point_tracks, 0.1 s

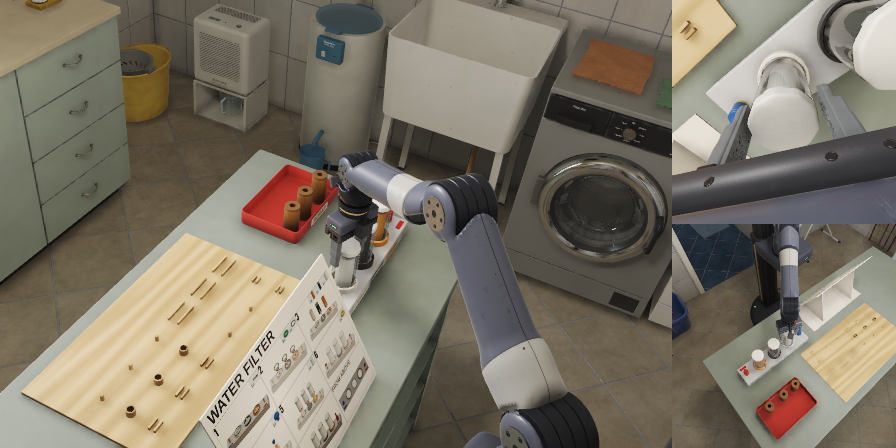R 24 64 1613, -10 76 64, 71 -39 58, 64. Base. Camera 1198, 10 -76 -64
0: (352.7, 209.5, 1.536)
1: (332.2, 260.8, 1.588)
2: (359.5, 244.6, 1.637)
base: (0.000, 0.000, 0.000)

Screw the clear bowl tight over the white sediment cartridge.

0: (352.6, 209.4, 1.536)
1: (339.7, 264.6, 1.581)
2: (352.0, 240.9, 1.644)
